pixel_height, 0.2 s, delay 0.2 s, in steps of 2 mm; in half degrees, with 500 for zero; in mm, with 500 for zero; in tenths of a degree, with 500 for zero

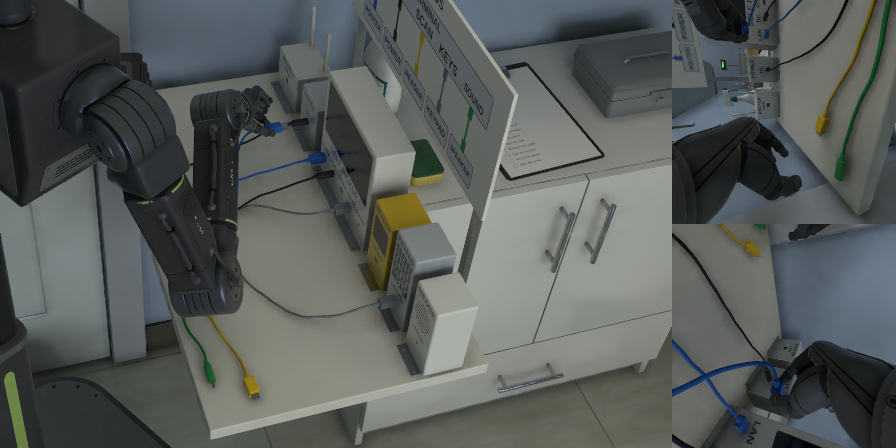R -4 1302 1493, 68 71 21, -30 0 96, 5, tips 12 27 104, 13 51 105, 5 38 53, -9 36 47, -18 35 43. L -259 1331 1623, -7 71 70, -100 0 -9, 16, tips 13 -19 104, 13 -60 105, 5 -36 62, -8 -34 55, -18 -33 50. Base. Camera 2263, 6 72 70, 100 -9 0

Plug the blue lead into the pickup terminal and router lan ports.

R249098470500498500495t502512497i502489496r500499500l500500500 L131082466t500500500i500500500m500500500r500500500l500500500 B500500500
